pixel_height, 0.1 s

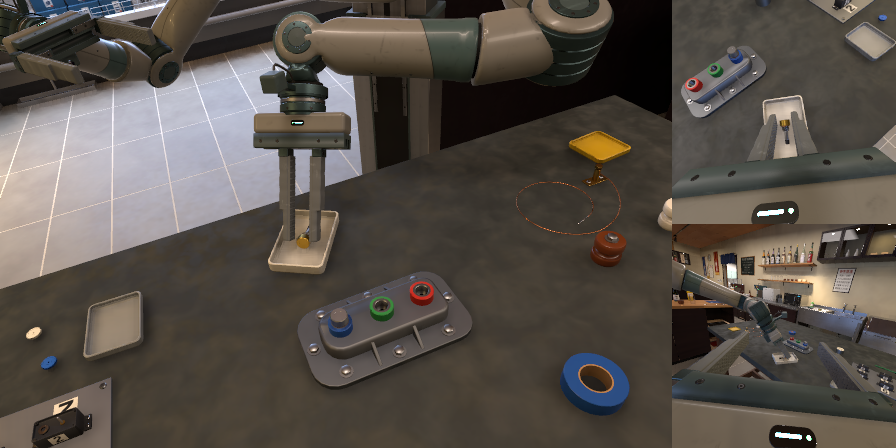R -363 220 691, 86 7 -50, -51 3 -86, 128. L -99 433 494, -11 82 -56, -98 0 19, 27. Camera 465, -7 65 76, 99 11 0

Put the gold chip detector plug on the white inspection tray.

R111053245500500500500 L298209068500500500500
